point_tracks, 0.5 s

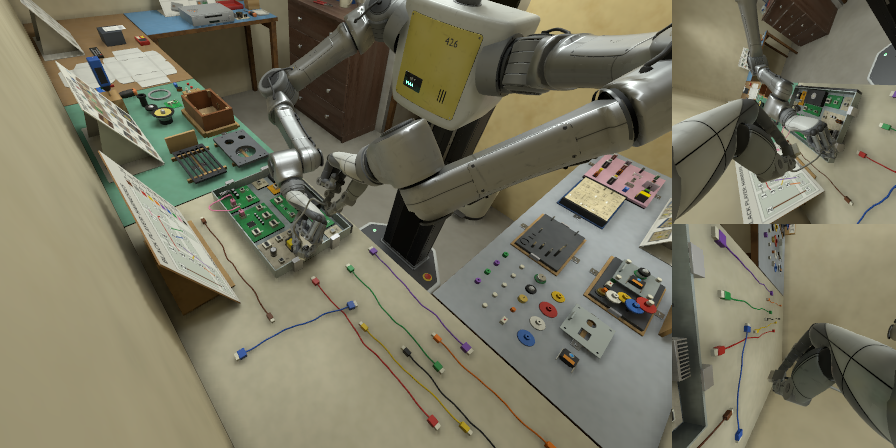R -84 68 778, -26 96 -9, 93 22 -29, 5, tips 16 36 133, 18 65 135, 7 48 68, -11 46 60. L -13 -40 618, -48 67 57, 26 73 -63, 5, tips 16 -35 134, 17 -64 135, 7 -49 67, -11 -47 60. Base. Camera 760, 7 -67 -74
0: (314.2, 204.6, 0.789)
1: (297.5, 248.7, 0.782)
2: (306.2, 251.1, 0.775)
3: (0.016, 0.036, 0.133)
4: (0.018, 0.065, 0.135)
5: (0.007, 0.048, 0.068)
6: (-0.011, 0.046, 0.060)
10: (359.6, 156.2, 0.550)
11: (330.0, 207.7, 0.610)
12: (326.9, 199.1, 0.626)
13: (0.016, -0.035, 0.134)
14: (0.017, -0.064, 0.135)
15: (0.007, -0.049, 0.067)
16: (-0.011, -0.047, 0.060)
base: (0.000, 0.000, 0.000)

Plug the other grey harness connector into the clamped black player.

0: (319.1, 204.7, 0.767)
1: (296.8, 246.7, 0.776)
2: (303.3, 250.0, 0.769)
3: (0.020, 0.074, 0.115)
4: (0.024, 0.027, 0.114)
6: (-0.011, 0.045, 0.061)
10: (357.8, 146.9, 0.568)
11: (333.0, 201.4, 0.622)
12: (328.0, 195.4, 0.633)
13: (0.021, -0.075, 0.114)
14: (0.025, -0.025, 0.113)
